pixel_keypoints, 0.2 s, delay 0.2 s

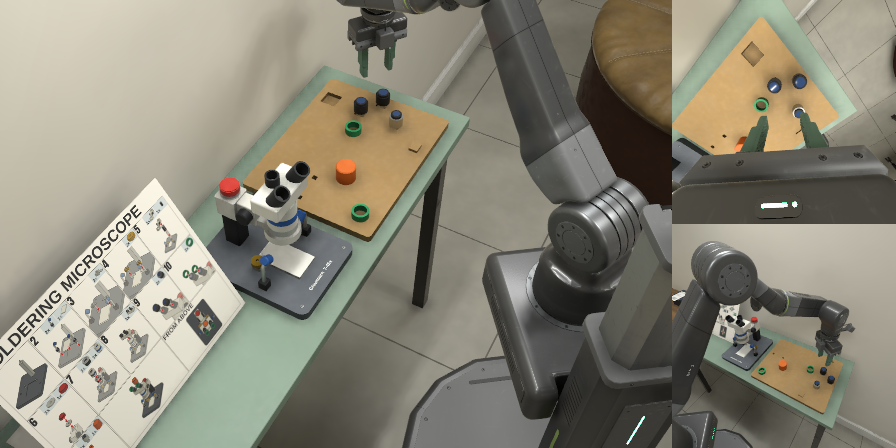R 83 -327 1689, 1 64 77, 91 -32 25, 46. Base. Camera 1236, -1 -64 -77

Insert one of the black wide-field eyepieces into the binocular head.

R550216551535291548560275550 B500500500
